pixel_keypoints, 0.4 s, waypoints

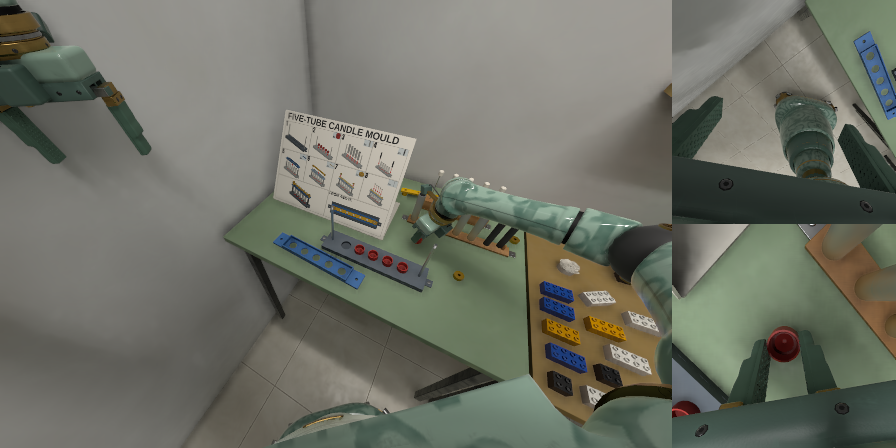R 262 38 701, -12 50 86, 84 -40 36, 28. L -362 -114 341, -1 67 74, 98 -15 14, 110. Base. Camera 1378, 0 -67 -74

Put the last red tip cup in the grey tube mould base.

R597465423571504436581496433 L181242499 B500500500
